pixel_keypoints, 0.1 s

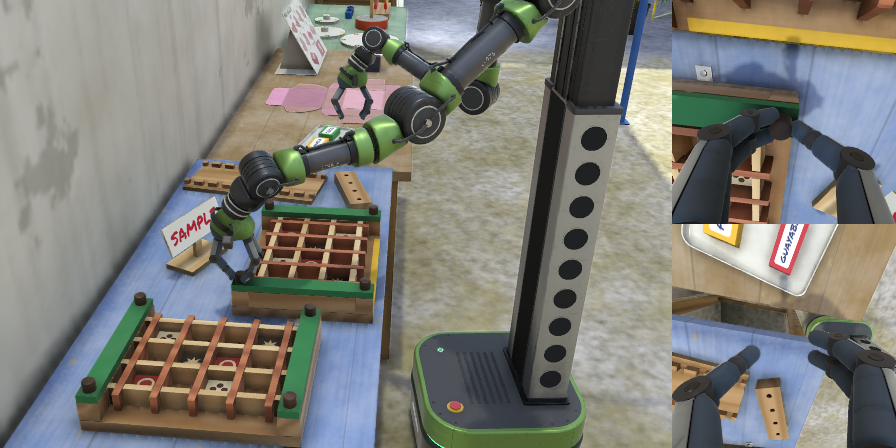R 50 -339 2268, 0 88 47, 98 -8 16, 48, tips 0 -33 145, 12 32 147, -12 32 147. L -204 103 1547, 5 89 46, -99 0 11, 12, tips 0 14 144, 12 -13 146, -12 -16 145. Base. Camera 914, 1 -88 -47

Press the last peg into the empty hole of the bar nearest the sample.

R515278500502336499527334500t500501500i500500500m500499500 L397502504398578504408578504t500474486i500527486m500527487 B500500500
